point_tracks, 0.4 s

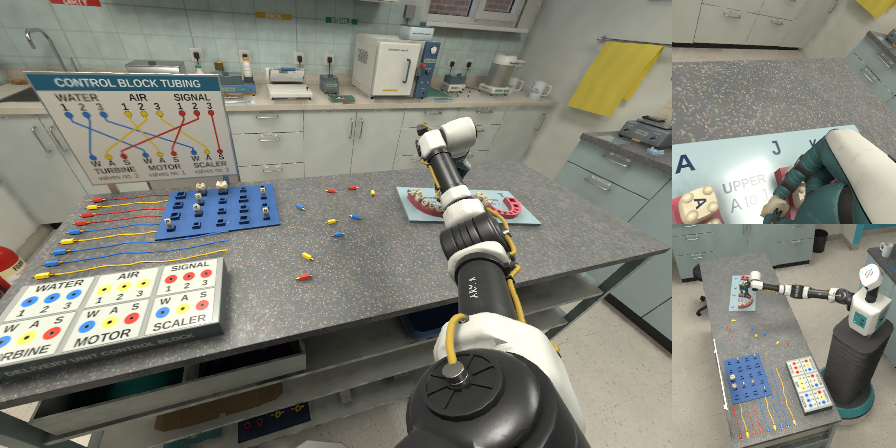R 335 -127 834, -12 73 67, 68 -44 59, 5, tips 15 32 124, 16 59 126, 6 45 63, -10 43 56, -22 42 51. Base. Head -46 35. Camera 1385, 6 -77 -63
0: (455.3, 149.0, 0.753)
1: (437.4, 184.7, 0.826)
2: (440.8, 182.0, 0.841)
3: (0.015, 0.032, 0.124)
4: (0.016, 0.059, 0.126)
5: (0.006, 0.045, 0.063)
6: (-0.010, 0.043, 0.056)
7: (-0.022, 0.042, 0.051)
base: (0.000, 0.000, 0.000)
head: (-0.799, 0.618)

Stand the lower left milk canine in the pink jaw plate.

0: (455.0, 148.6, 0.751)
1: (437.4, 184.2, 0.826)
2: (440.1, 182.0, 0.838)
3: (0.018, 0.047, 0.120)
4: (0.018, 0.043, 0.120)
5: (0.006, 0.045, 0.062)
6: (-0.010, 0.044, 0.055)
7: (-0.021, 0.041, 0.051)
base: (-0.003, -0.005, -0.009)
